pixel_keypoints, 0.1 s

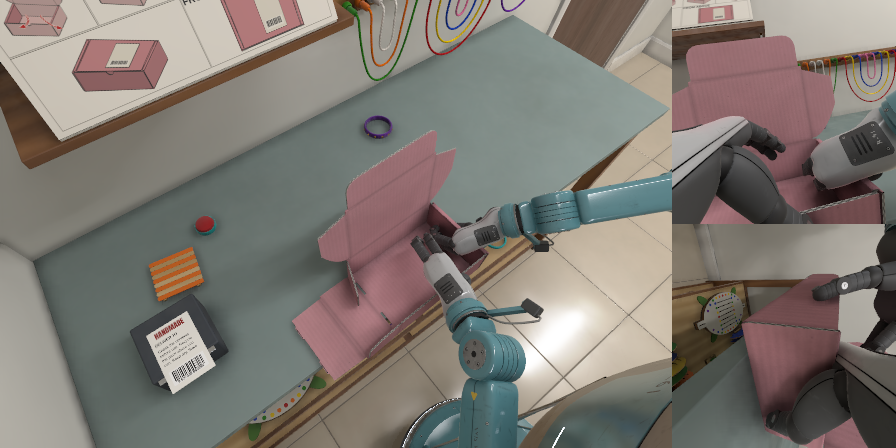R 224 18 834, -41 -15 90, -81 51 -28, 4, tips 13 32 124, 22 51 124, 3 52 125. L 205 68 740, 23 -17 96, 68 73 -3, 92, tips 15 6 124, 21 -101 125, 4 -101 125. Base. Camera 1547, -2 -52 -86

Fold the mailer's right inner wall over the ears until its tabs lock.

R644531511607509507600516510t502510497i499495498m501497499 L611590486628589489588528488t499498500i500505500m500506500
